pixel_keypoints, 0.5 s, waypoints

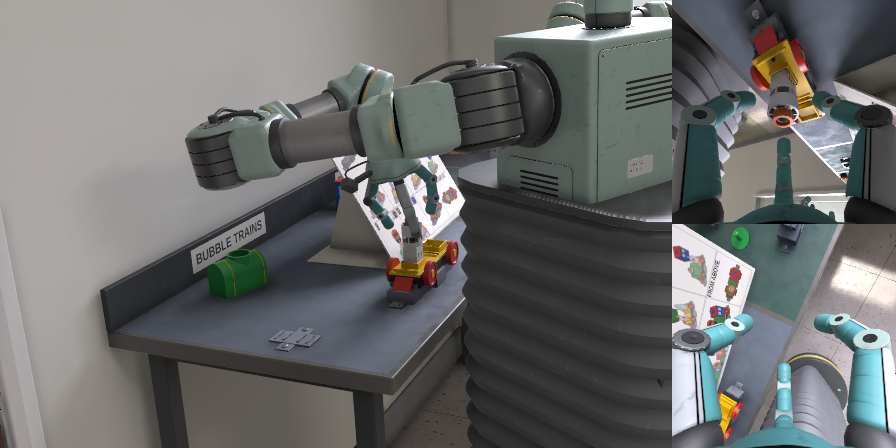R 397 -185 1769, -11 73 67, 80 47 -38, 74, tips 0 -45 147, 39 22 147, -39 22 146. L 127 -8 1498, 33 85 41, -86 8 51, 69, tips 0 43 147, 37 -21 147, -37 -21 146. Base. Camera 566, -7 -95 -29

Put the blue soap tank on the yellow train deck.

R712286500675345501717377500t500500500i500500500m500500500 L531337480518437482571435487t500502500i501499500m499500500 B500500500
